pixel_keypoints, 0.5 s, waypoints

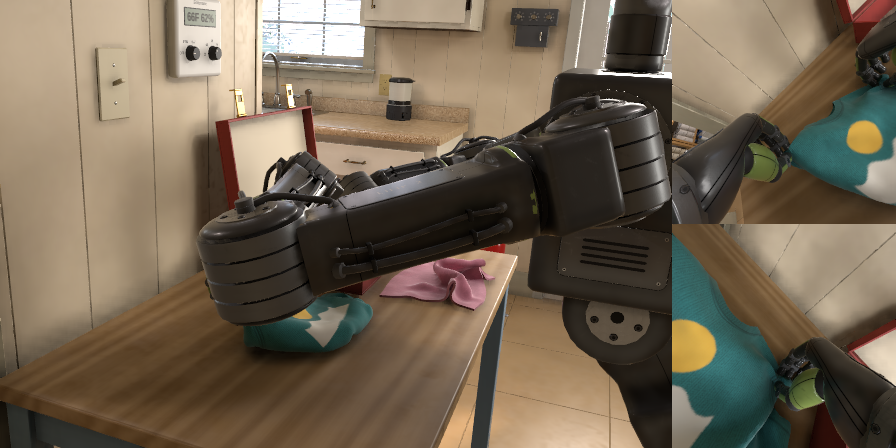R -76 129 1162, -6 96 28, -98 -11 16, 10, tips 16 38 122, 21 60 124, 4 65 124, -12 62 121, -28 64 109. L -132 114 932, -5 96 27, 86 18 -48, 0, tips 16 -45 121, 21 -60 125, 4 -56 124, -13 -55 122, -28 -57 109. Base. Camera 461, 4 -96 -27

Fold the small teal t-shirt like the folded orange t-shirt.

R464513501466608501455606500t500510497i500494498m500495499r500497500l500497500 L411497500t501493497i500509497m500501499r500500500l500500500 B500500500
